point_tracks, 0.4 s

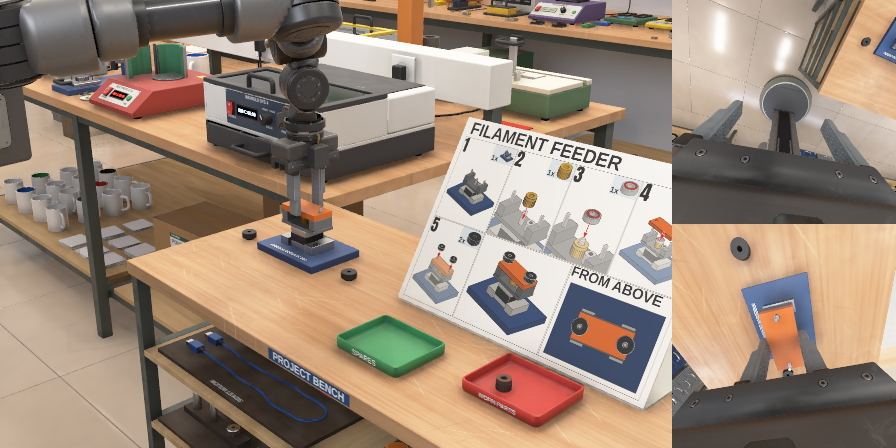R -51 -33 1491, 1 93 36, 75 -24 61, 39. L -459 -295 1505, 1 93 36, 73 24 -64, 110. Base. Camera 596, -1 -93 -36
0: (304.0, 136.4, 1.448)
1: (292.2, 207.9, 1.473)
2: (318.6, 199.9, 1.509)
10: (62.8, -18.0, 1.462)
11: (92.0, 57.7, 1.463)
12: (51.6, 49.2, 1.546)
base: (0.000, 0.000, 0.000)

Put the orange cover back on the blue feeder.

0: (304.2, 137.2, 1.447)
1: (289.6, 209.5, 1.469)
2: (321.3, 200.0, 1.512)
10: (63.0, -18.3, 1.461)
11: (92.3, 57.4, 1.463)
12: (51.8, 48.9, 1.546)
